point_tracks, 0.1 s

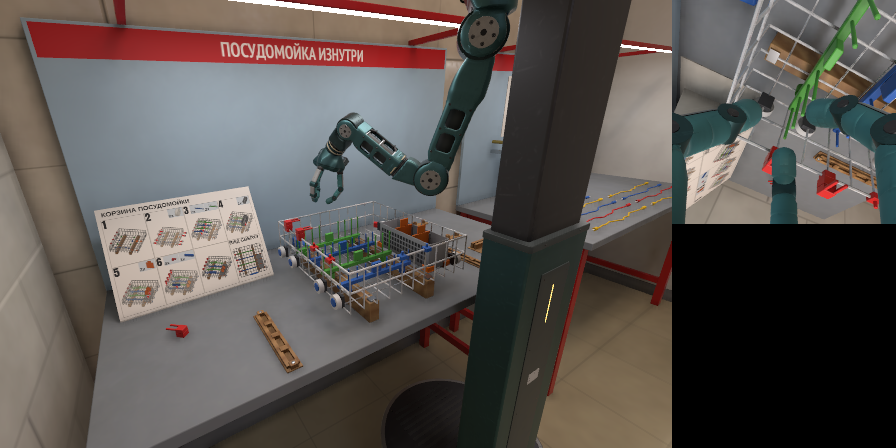R -49 -85 1038, -26 93 27, 44 36 -82, 36, tips 0 -26 152, 23 13 152, -23 13 152. Base. Camera 505, -4 -94 -34
0: (329.1, 159.4, 1.005)
1: (316.1, 193.7, 1.061)
2: (323.1, 198.9, 1.015)
3: (0.000, -0.026, 0.152)
4: (0.023, 0.013, 0.152)
5: (-0.023, 0.013, 0.152)
base: (0.000, 0.000, 0.000)

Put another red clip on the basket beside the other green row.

0: (336.7, 160.1, 1.050)
1: (323.0, 192.0, 1.110)
2: (327.3, 197.2, 1.060)
